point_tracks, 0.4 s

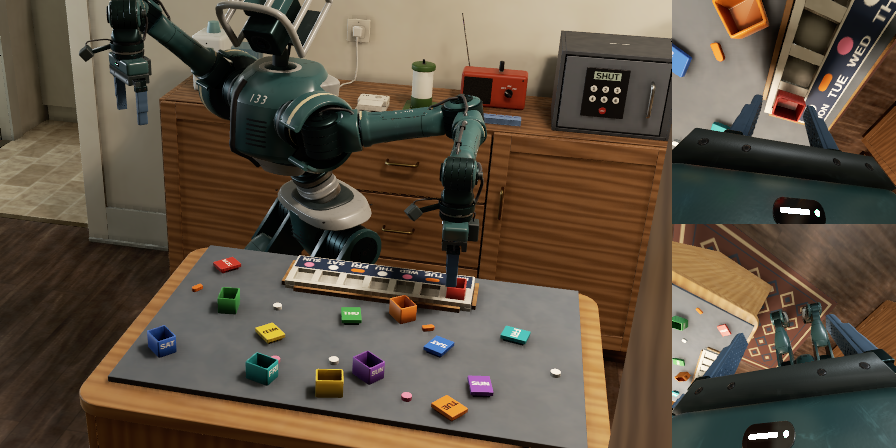R -441 -244 1921, -3 90 43, -54 -37 75, 110. L 226 95 1747, -2 91 42, 12 -41 90, 58. Base. Camera 905, 3 -90 -43
0: (126.9, 55.5, 1.870)
1: (142.4, 118.7, 1.872)
2: (120.1, 102.2, 1.970)
10: (454.8, 215.8, 1.697)
11: (450.3, 262.5, 1.782)
12: (450.2, 280.9, 1.712)
base: (0.000, 0.000, 0.000)

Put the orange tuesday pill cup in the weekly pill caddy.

0: (126.9, 55.6, 1.870)
1: (142.4, 118.8, 1.872)
2: (120.1, 102.2, 1.970)
10: (415.1, 228.9, 1.654)
11: (403.3, 276.2, 1.738)
12: (420.6, 295.0, 1.672)
